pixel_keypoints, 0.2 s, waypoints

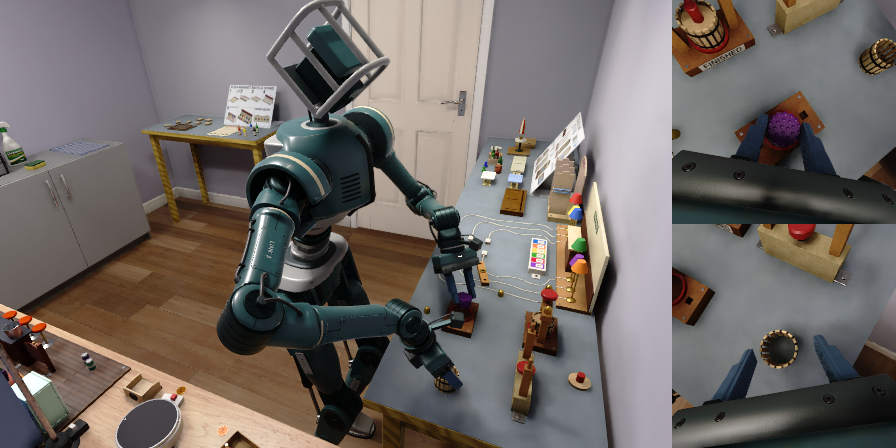R 239 314 887, 55 65 53, 29 45 -85, 72. L 336 190 1075, 23 97 -3, -94 21 -27, 40. Base. Camera 777, -6 -88 -48

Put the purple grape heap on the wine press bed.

R584673501598691500620738500 L615545504617615504634608502 B500500500
